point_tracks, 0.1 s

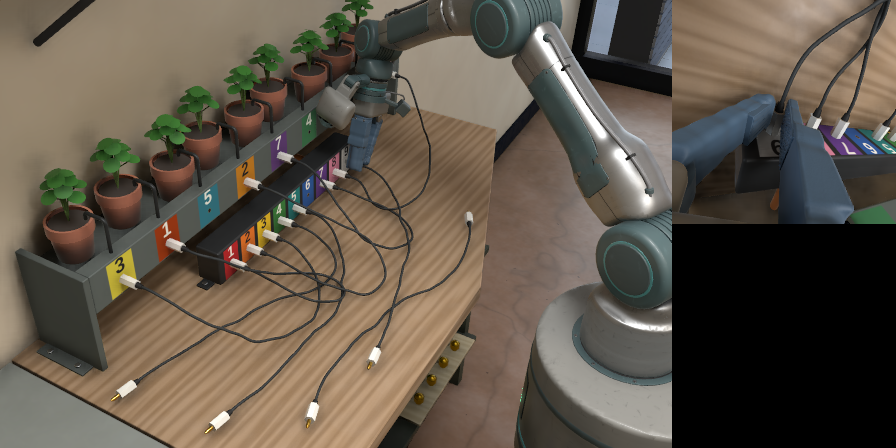R 40 -122 1631, -17 93 33, -46 22 -86, 12. Base. Camera 886, 1 -81 -58
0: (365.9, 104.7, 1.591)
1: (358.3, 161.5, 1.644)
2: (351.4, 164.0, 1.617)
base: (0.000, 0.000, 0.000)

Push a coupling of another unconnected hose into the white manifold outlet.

0: (364.4, 104.7, 1.592)
1: (360.0, 161.2, 1.652)
2: (349.2, 164.8, 1.612)
